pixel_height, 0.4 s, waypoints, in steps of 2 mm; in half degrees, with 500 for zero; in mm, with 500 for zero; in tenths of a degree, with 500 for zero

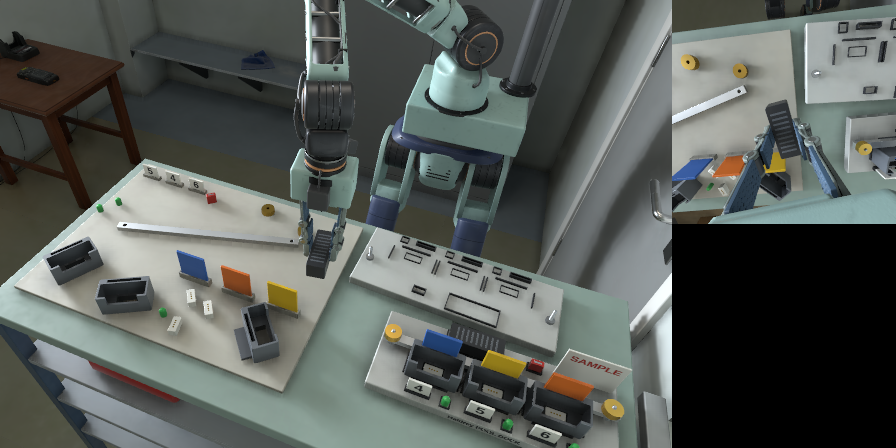R 3 632 593, -1 100 -1, 98 1 -21, 33. Base. Camera 1616, 3 70 72, 100 -5 0

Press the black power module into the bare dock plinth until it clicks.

R372234519502457500467 B500500500
